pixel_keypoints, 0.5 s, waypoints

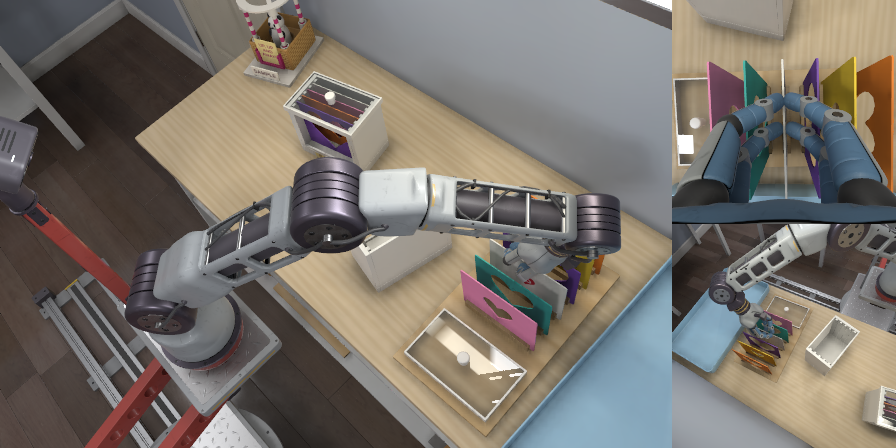R 336 60 1135, -12 23 96, 70 -67 25, 0, tips 18 -6 147, 18 7 147, -18 9 146, -18 -8 146. Base. Camera 1195, -21 -52 -83

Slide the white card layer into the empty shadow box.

R714506463t500504498i500493497m500495499r500505499
